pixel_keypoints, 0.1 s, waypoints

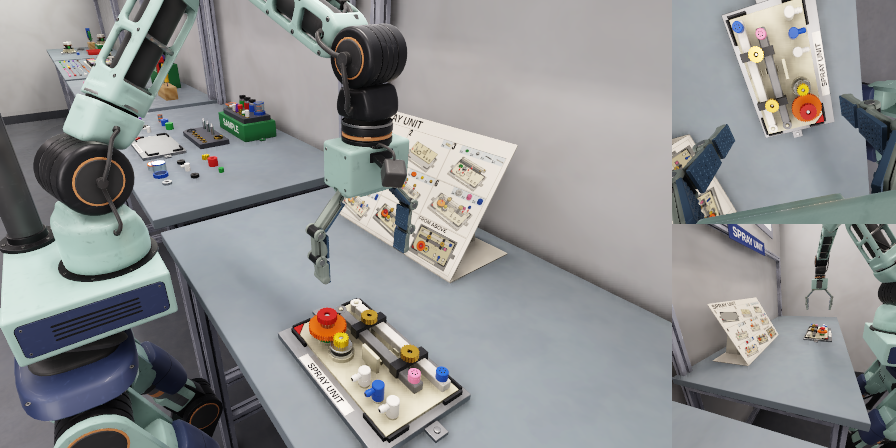R 41 54 624, 1 88 47, -83 27 -49, 129. Base. Camera 525, -1 -88 -47

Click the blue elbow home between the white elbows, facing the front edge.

done
